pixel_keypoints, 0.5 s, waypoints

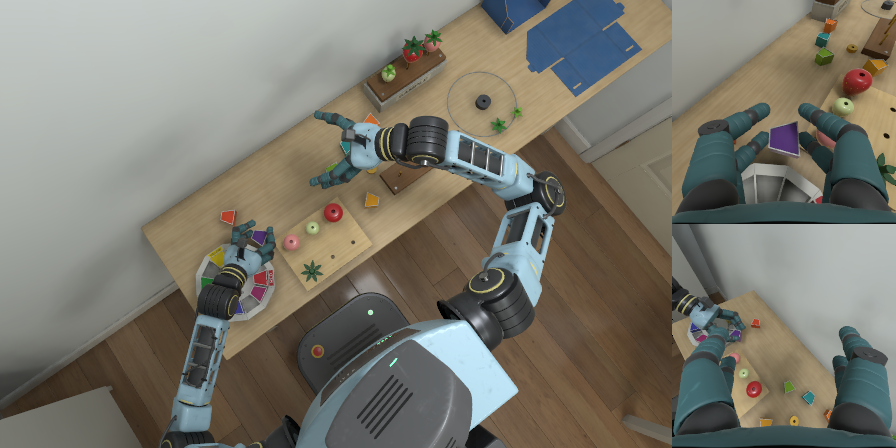R -24 -146 909, -81 -2 59, 7 -100 5, 112, tips 19 -66 131, 19 66 131, -19 66 131, -19 -66 131. L -188 22 1129, 27 -64 71, 94 35 -5, 28, tips 19 22 131, 19 -22 131, -19 -24 131, -19 24 131. Base. Camera 1213, 1 -19 -98

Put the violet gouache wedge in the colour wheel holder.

R539382500485438500489340500 L372642484419615478405589483t500500500i500500500m500505498r500496499 B500500500
